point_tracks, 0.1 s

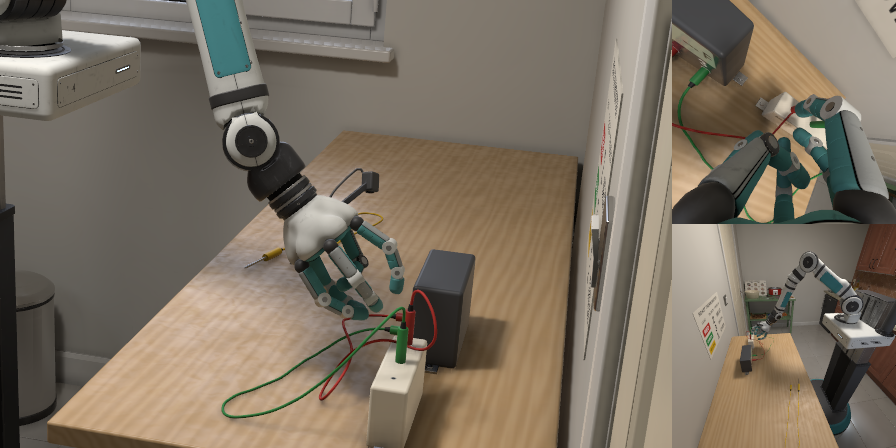R 45 96 1425, 61 79 8, -42 40 -82, 30, tips 0 28 100, 33 -11 147, 12 16 147, -12 17 147, -33 -11 147. Camera 658, 6 -95 -31
0: (313.1, 224.0, 1.416)
1: (377.8, 289.4, 1.446)
2: (362.6, 307.2, 1.405)
3: (0.000, 0.028, 0.100)
4: (0.033, -0.011, 0.147)
5: (0.012, 0.016, 0.147)
6: (-0.012, 0.017, 0.147)
7: (-0.033, -0.011, 0.147)

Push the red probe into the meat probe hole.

0: (313.2, 225.5, 1.417)
1: (379.3, 290.1, 1.445)
2: (359.6, 310.4, 1.409)
4: (0.033, -0.010, 0.146)
5: (0.012, 0.017, 0.148)
